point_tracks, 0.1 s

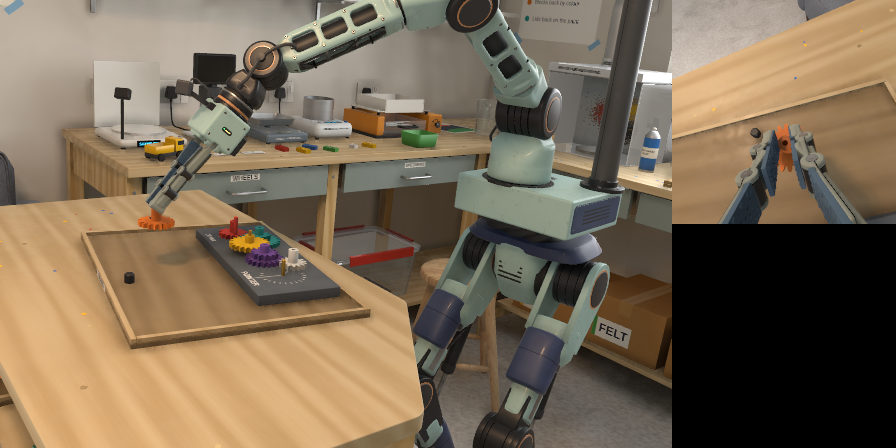R -289 -43 1161, -62 78 -4, -44 -30 85, 15. Camera 441, 8 -96 -28
0: (205.2, 140.1, 1.166)
1: (161.9, 199.8, 1.146)
2: (157.2, 194.2, 1.175)

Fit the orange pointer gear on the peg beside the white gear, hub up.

0: (234.8, 143.9, 1.157)
1: (192.0, 203.8, 1.143)
2: (188.4, 200.5, 1.159)
